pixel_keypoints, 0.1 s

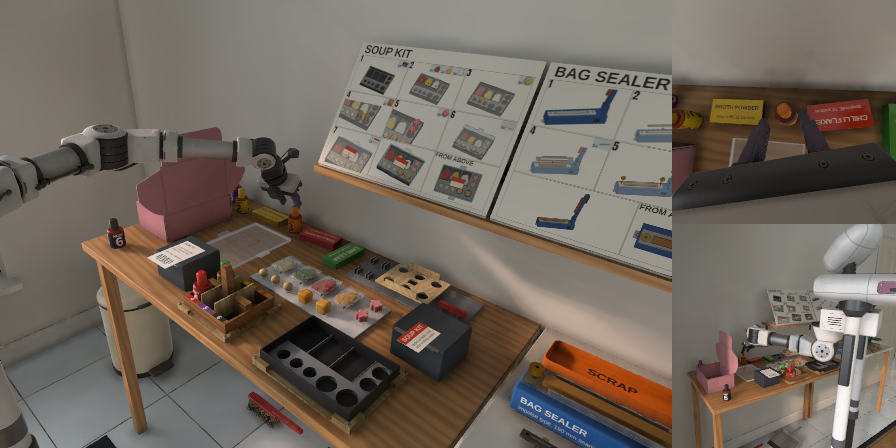R -134 -66 1374, 23 52 83, 90 20 -38, 42. Base. Camera 660, 3 -90 -44

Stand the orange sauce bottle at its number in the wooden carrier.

R441432506 B500500500
